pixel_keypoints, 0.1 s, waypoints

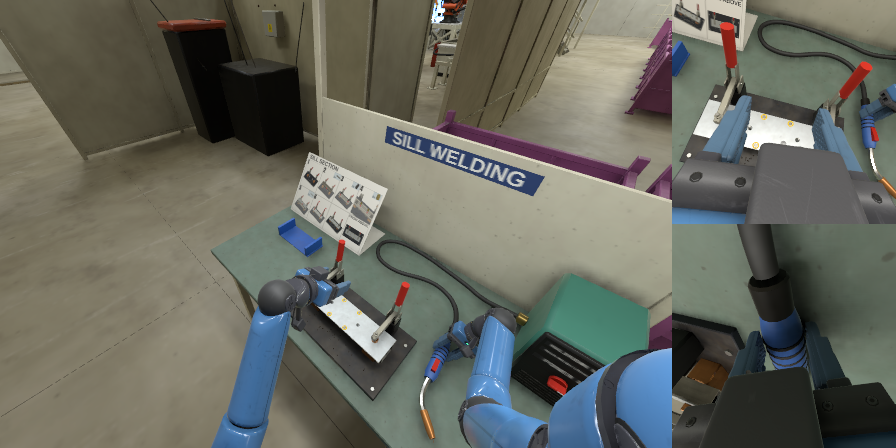R 354 418 869, -47 65 60, 72 68 -17, 44. L -3 151 717, 51 1 86, 78 41 -47, 66. Base. Camera 913, 0 -75 -66

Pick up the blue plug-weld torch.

R633666502601680499610694503 L472594500 B500500500
